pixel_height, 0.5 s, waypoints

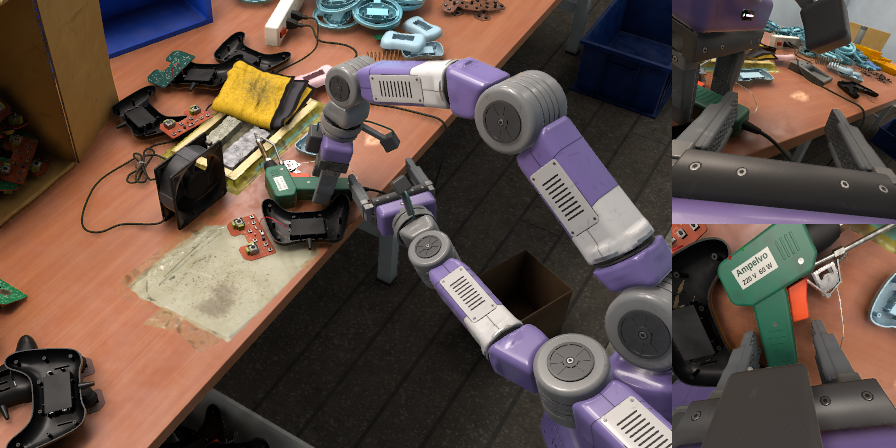R -20 1020 1129, -24 97 1, -2 -2 100, 58. L 84 995 1123, -33 7 94, 94 -7 33, 94. Camera 1043, 0 70 71, 100 0 0

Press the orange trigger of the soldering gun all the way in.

R311182023500506500500 L381178042499500498500
